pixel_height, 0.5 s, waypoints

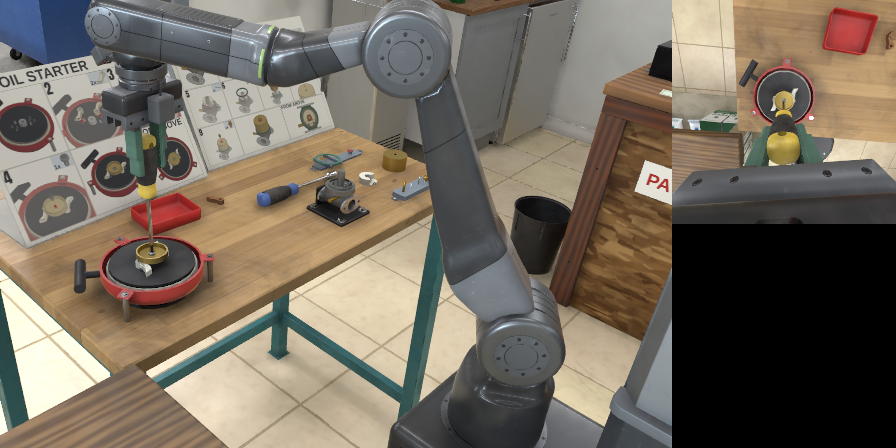R -247 439 896, 0 100 0, 53 0 85, 31. Base. Camera 669, 4 50 86, 100 -8 0

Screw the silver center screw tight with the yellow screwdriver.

R145166224500580500490 B500500500
